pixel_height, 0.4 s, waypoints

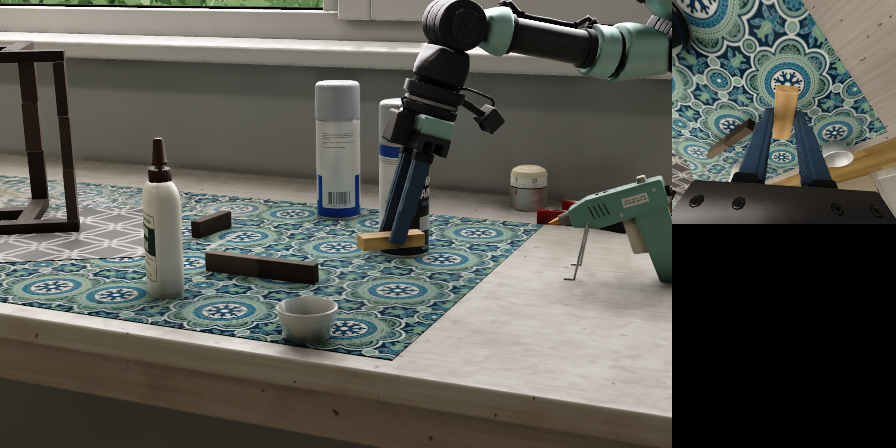R 63 318 1248, -28 96 -9, 30 0 -95, 23. Camera 389, 0 24 97, 100 1 0

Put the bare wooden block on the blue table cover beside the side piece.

R352238063500531500477
